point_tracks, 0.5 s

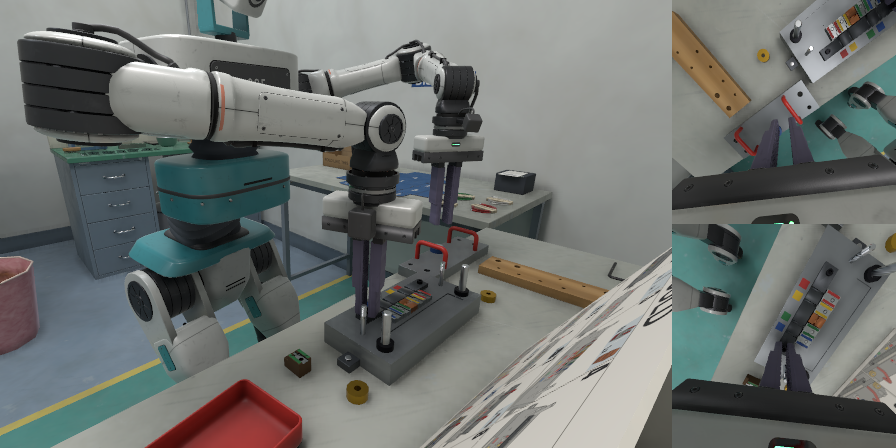R 47 122 538, -1 95 33, 90 14 -40, 9. L 217 -13 744, 0 95 32, -96 8 -26, 18. Base. Camera 344, 1 -95 -32
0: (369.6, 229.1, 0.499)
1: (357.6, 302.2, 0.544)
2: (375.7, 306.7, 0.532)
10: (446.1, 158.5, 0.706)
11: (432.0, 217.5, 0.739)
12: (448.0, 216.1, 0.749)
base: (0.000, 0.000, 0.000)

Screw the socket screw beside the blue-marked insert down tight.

0: (370.1, 228.5, 0.498)
1: (354.7, 300.1, 0.547)
2: (379.2, 308.1, 0.527)
10: (446.1, 158.6, 0.706)
11: (432.0, 217.6, 0.739)
12: (448.1, 216.2, 0.749)
